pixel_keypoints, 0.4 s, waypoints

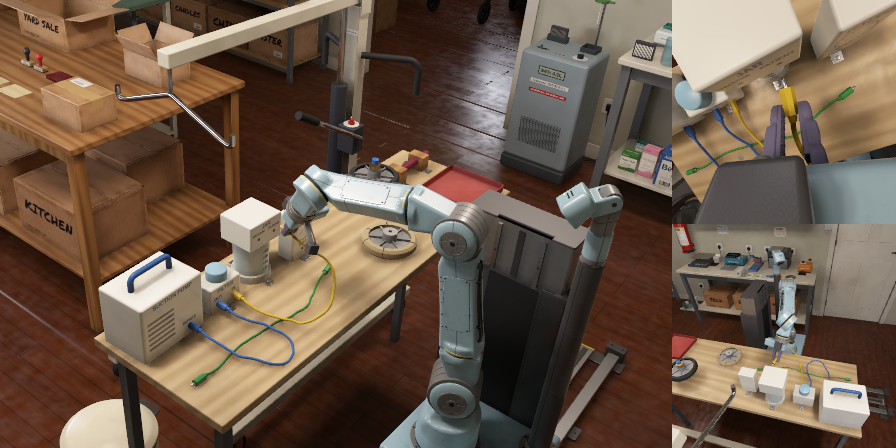R -114 15 1818, -37 48 80, 78 -31 55, 14. Base. Camera 1174, 6 -84 -54

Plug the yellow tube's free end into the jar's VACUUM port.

R458468484434514481440508478 B500500500
